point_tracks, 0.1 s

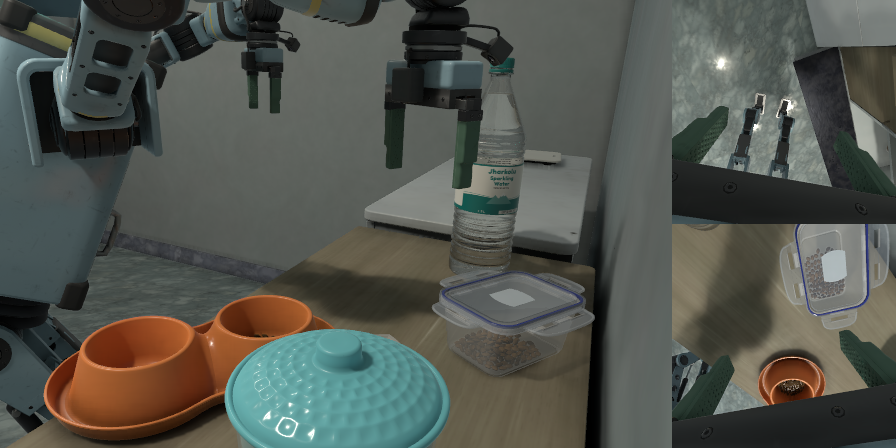R 106 -67 613, -1 95 31, 53 27 -81, 110. L -162 -265 1156, -3 95 30, 51 27 -82, 110. Camera 329, 3 -95 -30
0: (431.6, 60.3, 0.576)
1: (391.0, 157.3, 0.666)
2: (464.4, 177.1, 0.561)
10: (261.9, 47.8, 1.120)
11: (274.8, 107.0, 1.103)
12: (251.7, 102.1, 1.209)

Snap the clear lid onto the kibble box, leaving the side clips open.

done
